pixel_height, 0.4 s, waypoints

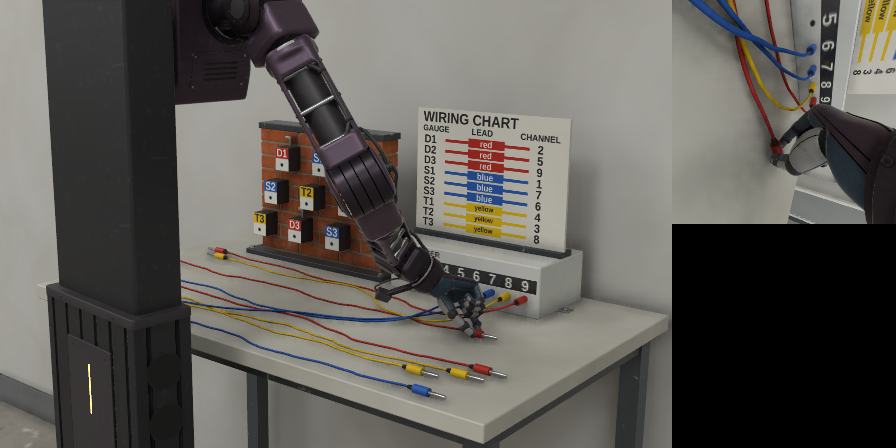R 242 549 1631, 49 76 -41, 64 0 77, 2, tips 12 28 104, 13 49 105, 6 37 56, -8 34 50, -18 33 46. Base. Camera 561, 0 22 98, 100 0 0

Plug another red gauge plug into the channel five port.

R474329012500500500498t501513495i502488495m500501497r499501497l500502497 B500500500
